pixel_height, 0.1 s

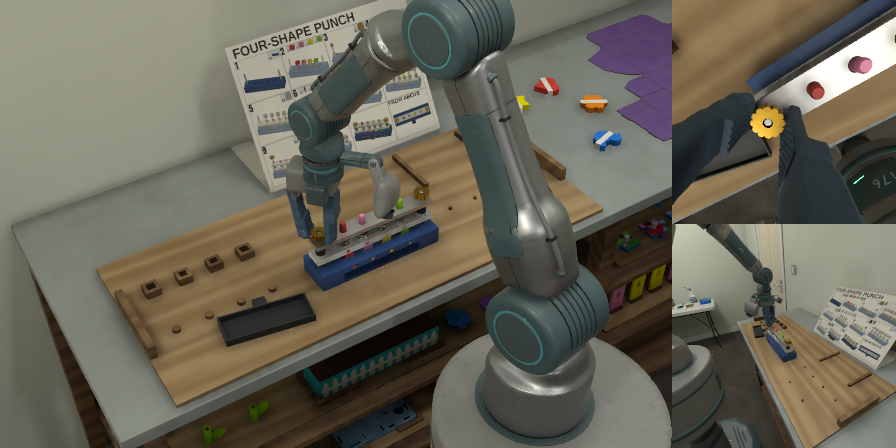R -54 1060 1228, 1 100 1, 95 0 -30, 28. Base. Camera 1174, -2 65 76, 100 4 0

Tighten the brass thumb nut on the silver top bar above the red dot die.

R324236114500561501472 B500500500
